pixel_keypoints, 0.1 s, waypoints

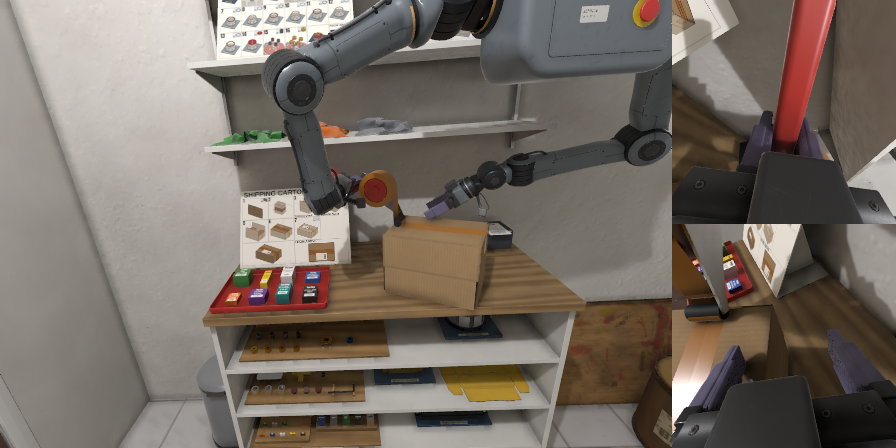R 311 -46 1053, -75 48 45, 32 -32 89, 94. L 64 -130 1037, 51 -31 80, 32 -80 -51, 26. Base. Camera 545, -7 -94 -34

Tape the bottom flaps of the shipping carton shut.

R626452500592490501595474501 L494457514513440520511447506 B499501500
